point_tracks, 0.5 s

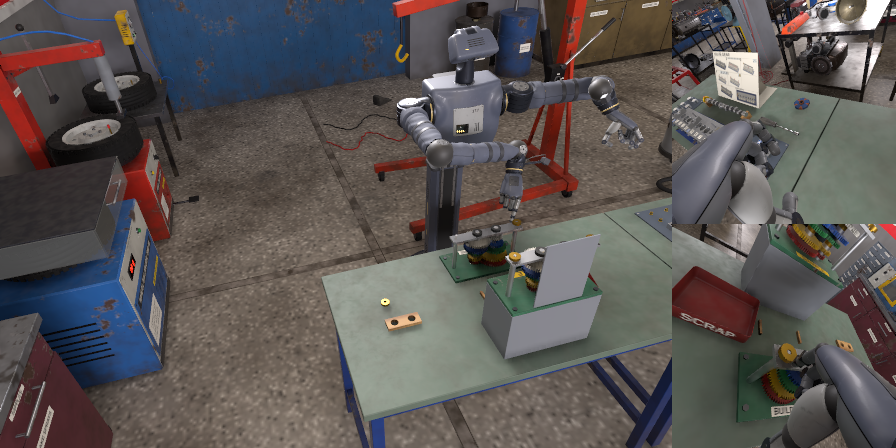R 657 -50 1748, 8 80 60, -29 59 -75, 73, tips 15 -12 123, 10 110 121, 7 43 74, -10 40 66, -21 39 59. L 999 -263 1660, -7 94 33, -90 -20 40, 30, tips 16 -16 107, 16 -78 108, 6 -43 74, -10 -40 66, -22 -39 59. Base. Camera 1230, -9 -80 -60
0: (516.9, 182.1, 1.677)
1: (512.2, 202.5, 1.783)
2: (511.9, 216.8, 1.714)
3: (0.015, -0.012, 0.123)
4: (0.010, 0.110, 0.121)
5: (0.007, 0.043, 0.074)
6: (-0.010, 0.040, 0.066)
7: (-0.021, 0.039, 0.059)
10: (627.7, 113.7, 1.621)
11: (610.4, 147.4, 1.670)
12: (626.5, 149.4, 1.650)
13: (0.016, -0.016, 0.107)
14: (0.016, -0.078, 0.108)
15: (0.006, -0.043, 0.074)
16: (-0.010, -0.040, 0.066)
17: (-0.022, -0.039, 0.059)
base: (0.000, 0.000, 0.000)

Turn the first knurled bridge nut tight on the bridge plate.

0: (524.8, 184.2, 1.663)
1: (519.6, 204.8, 1.769)
2: (519.8, 218.9, 1.702)
4: (0.016, 0.103, 0.124)
10: (628.0, 113.6, 1.621)
11: (610.7, 147.3, 1.670)
12: (626.8, 149.3, 1.650)
13: (0.016, -0.015, 0.107)
14: (0.016, -0.079, 0.108)
base: (0.000, 0.000, 0.002)
